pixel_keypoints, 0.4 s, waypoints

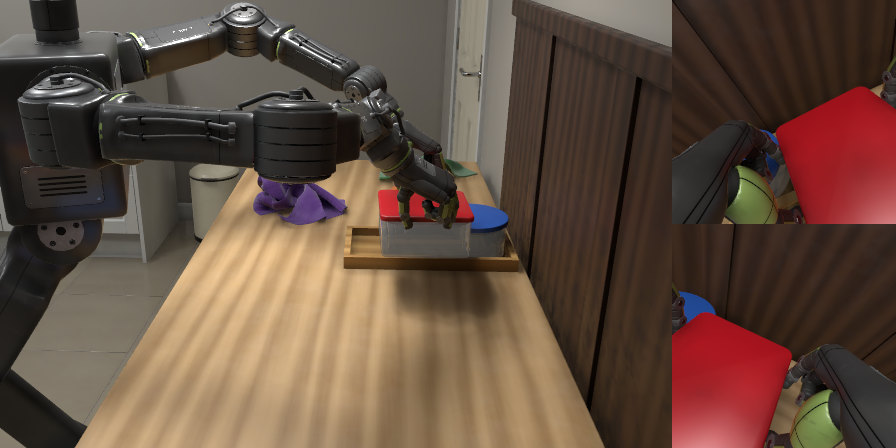R 156 -4 1171, 3 80 60, 100 0 -5, 32, tips 13 14 124, 15 79 126, 6 43 74, -10 40 66, -21 39 59. L 160 -63 1317, 1 99 13, -100 0 2, 32, tips 14 -14 124, 15 -79 126, 6 -43 75, -10 -40 66, -22 -39 59. Base. Camera 591, 0 -93 -37

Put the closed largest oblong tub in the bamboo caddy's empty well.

R566365596550449590576449591t509501501i502500501m500500500r500500500l500500500 L561327576547415573575415572t508500501i502501500m500500500r499500500l501500501 B500500500
